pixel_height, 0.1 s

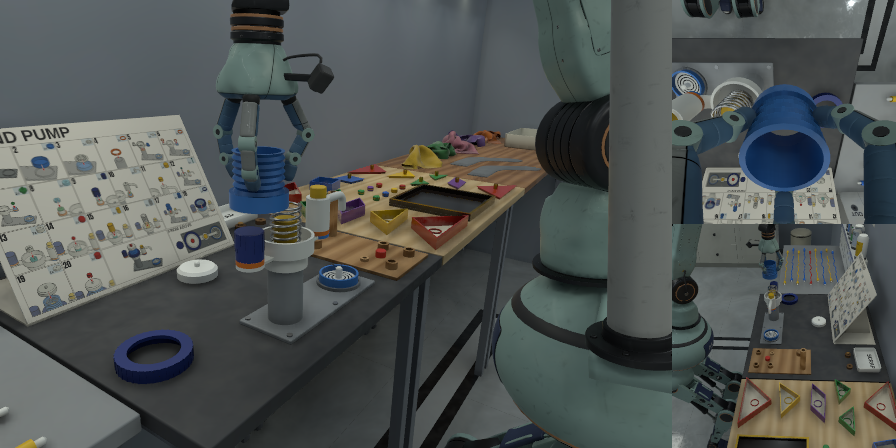R -90 128 581, 0 100 0, -89 0 -46, 58, tips 0 -36 146, 33 18 146, -33 19 146. Base. Camera 376, 1 31 95, 100 -4 0

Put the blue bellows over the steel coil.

R277159255501500499485t500516495i480489493m521488492 B500500500
